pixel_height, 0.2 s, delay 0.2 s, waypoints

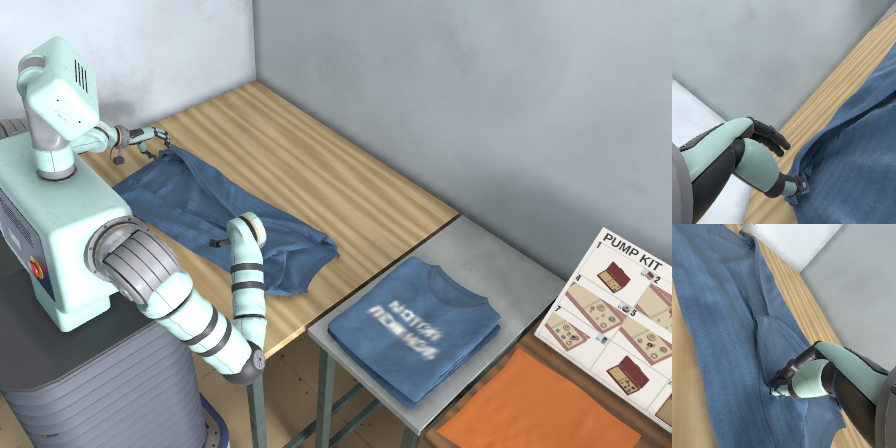R -151 1128 1052, 0 100 0, 16 0 99, 0, tips 13 36 106, 19 42 106, 6 42 107. L -462 1099 1427, 36 89 29, -69 46 -56, 40, tips 12 -13 105, 18 -66 106, 3 -65 105. Base. Camera 1174, 3 69 72, 100 -5 0

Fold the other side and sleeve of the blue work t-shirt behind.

R254253045500501501501t502524489i497486493m498490494 L166150076495495506501t500500500i500501500 B500500499
